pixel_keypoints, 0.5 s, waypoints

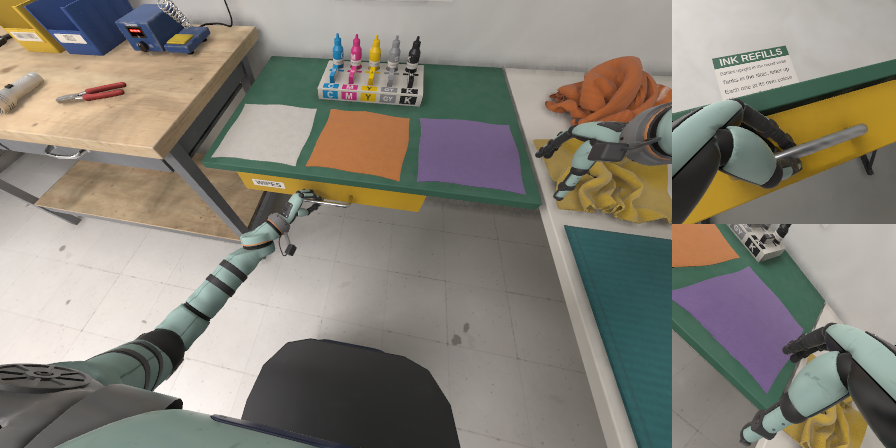R 368 -88 380, 5 50 87, 17 -86 48, 81, tips 13 -8 104, 18 86 105, 3 86 106. L -49 -65 644, 76 -16 62, -9 93 35, 0, tips 13 -33 103, 18 -46 105, 3 -38 101. Base. Head 10 46. Camera 1244, -4 -49 -87

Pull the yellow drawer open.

R791320495723454500706392493t500500500i500500500m500500500 L443472494482470495482460494t506468481i498527485m501505497 B500500500 E501500
